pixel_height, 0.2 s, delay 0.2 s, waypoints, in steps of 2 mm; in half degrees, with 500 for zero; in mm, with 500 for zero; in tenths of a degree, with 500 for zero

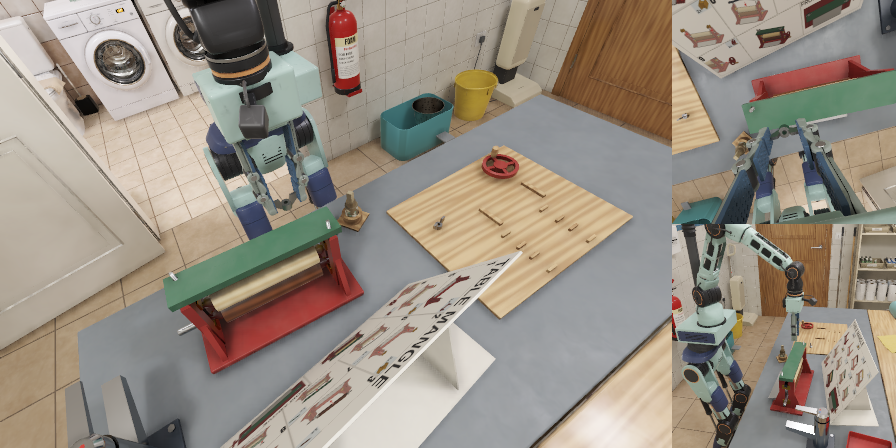R -115 327 354, 0 100 0, -87 0 -50, 37. Base. Camera 1407, -8 75 66, 99 11 0

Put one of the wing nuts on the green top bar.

R213217545499501500491 B500499500
